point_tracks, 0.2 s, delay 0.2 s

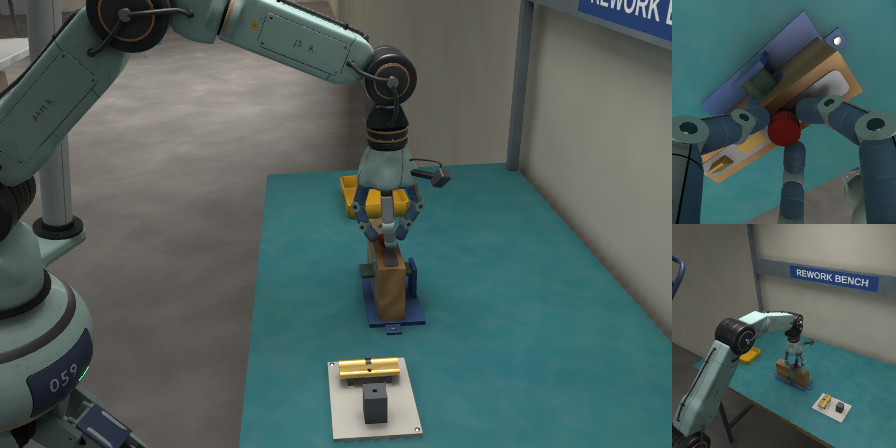R 81 18 1008, 4 90 43, -91 21 -35, 28, tips 0 -21 145, 23 6 145, -12 18 144. Base. Camera 577, -3 -90 -43
0: (386.4, 162.5, 0.956)
1: (400.1, 231.2, 1.017)
2: (372.9, 237.8, 1.000)
3: (0.000, -0.021, 0.145)
4: (0.023, 0.006, 0.145)
5: (-0.012, 0.018, 0.144)
base: (0.000, 0.000, 0.000)

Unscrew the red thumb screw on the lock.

0: (386.3, 162.3, 0.957)
1: (402.5, 231.3, 1.016)
2: (370.4, 237.4, 1.001)
3: (0.000, -0.026, 0.145)
4: (0.026, 0.009, 0.145)
5: (-0.020, 0.018, 0.145)
